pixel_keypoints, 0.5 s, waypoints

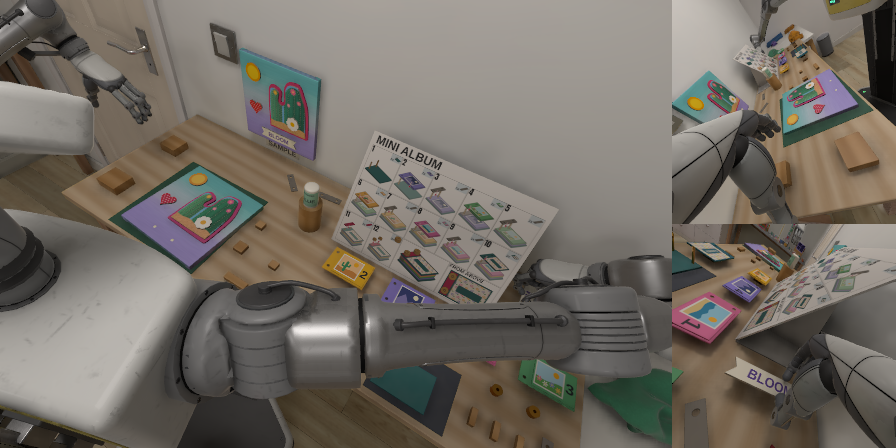R 461 176 796, -11 63 77, -75 -56 36, 10, tips 17 33 122, 18 70 124, 7 48 70, -11 46 62. L -588 -297 896, -11 64 76, -95 -28 10, 104, tips 7 23 126, 25 -125 126, 6 -126 127, -11 -126 123. Base. Camera 1562, 10 -64 -76

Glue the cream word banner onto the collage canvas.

R737573472708617477700608472t500505499i500496498m500500500r500500500 L263268500262326500303343500t500501500m500500500 B500500500
